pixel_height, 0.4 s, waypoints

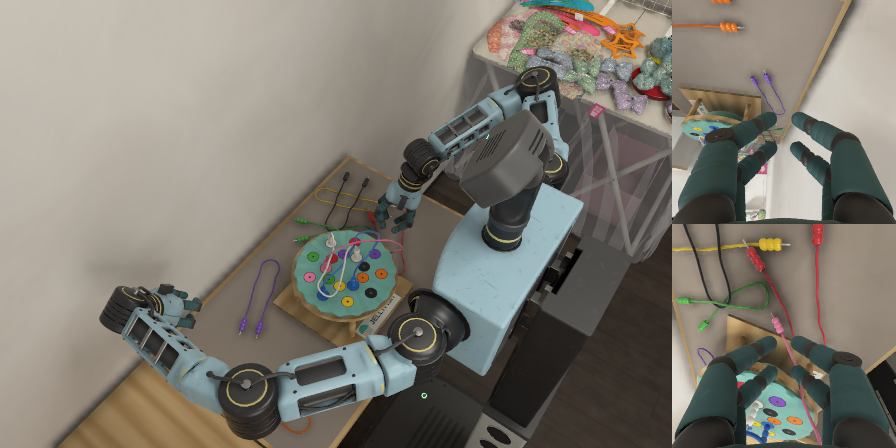R 145 1235 967, -26 96 -11, 93 22 -29, 14, tips 19 -15 131, 19 15 131, -19 15 131, -19 -15 131. L -315 1138 661, 26 82 51, -90 1 45, 14, tips 19 15 131, 19 -15 131, -19 -15 131, -19 15 131. Base. Camera 1360, 0 79 61, 100 0 0

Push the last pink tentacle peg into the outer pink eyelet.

R378245028515509514500i500500500m500500500r500500500 L185305222500500500499t500500500i500501500m500500500r500500500 B500500500
